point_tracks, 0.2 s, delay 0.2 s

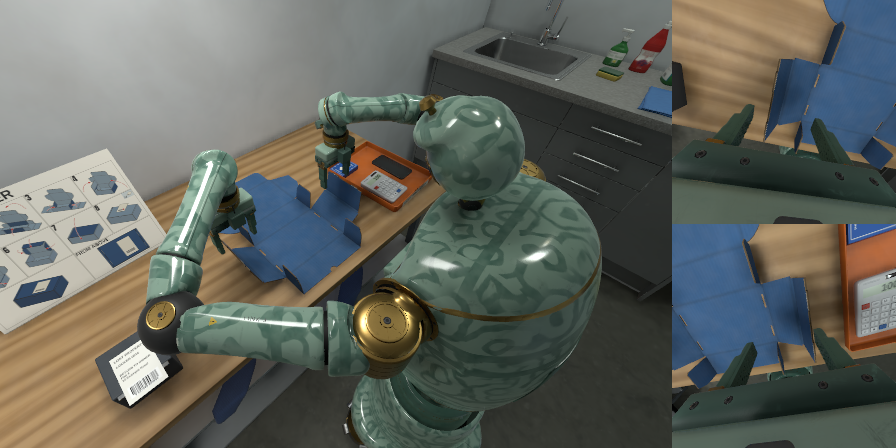R -3 -139 915, -1 67 74, 71 -52 48, 80. L -243 36 756, -2 68 73, 71 -51 49, 80. Base. Camera 1551, 1 -67 -74
0: (334.5, 141.1, 0.827)
1: (321.7, 183.9, 0.891)
2: (345.6, 168.9, 0.940)
10: (224.3, 201.9, 0.668)
11: (253.3, 227.0, 0.781)
12: (218.0, 248.8, 0.732)
base: (0.000, 0.000, 0.000)

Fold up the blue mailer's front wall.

0: (327.9, 143.7, 0.830)
1: (320.0, 183.5, 0.902)
2: (333.2, 172.3, 0.939)
10: (237.3, 203.4, 0.674)
11: (265.1, 229.5, 0.783)
12: (228.0, 247.9, 0.740)
